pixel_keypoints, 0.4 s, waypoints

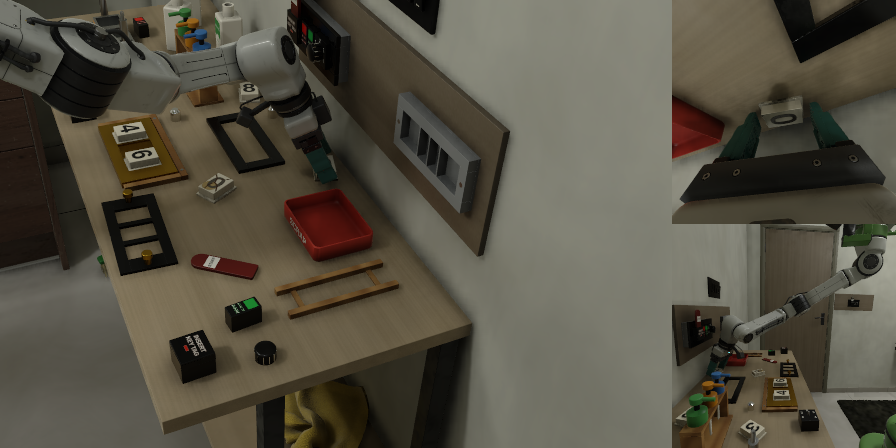R -20 -107 1345, 38 69 62, -13 -62 77, 70. Base. Camera 1590, 5 -78 -62

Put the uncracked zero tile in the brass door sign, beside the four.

R459325500491426502484386498 B500500500
